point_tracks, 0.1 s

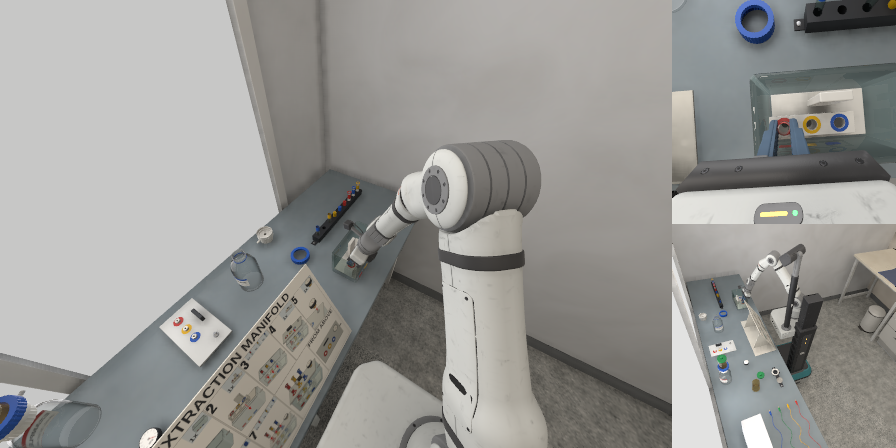R 57 130 809, -32 50 81, 52 -62 59, 15. Base. Head 33 46. Camera 755, 0 -69 -72
0: (365.1, 245.2, 0.712)
1: (348.5, 262.6, 0.799)
2: (353.2, 255.6, 0.819)
base: (0.000, 0.000, 0.000)
head: (0.567, 0.804)

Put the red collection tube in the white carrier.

0: (364.9, 246.3, 0.716)
1: (348.6, 263.3, 0.803)
2: (353.0, 256.6, 0.822)
base: (0.000, 0.000, -0.001)
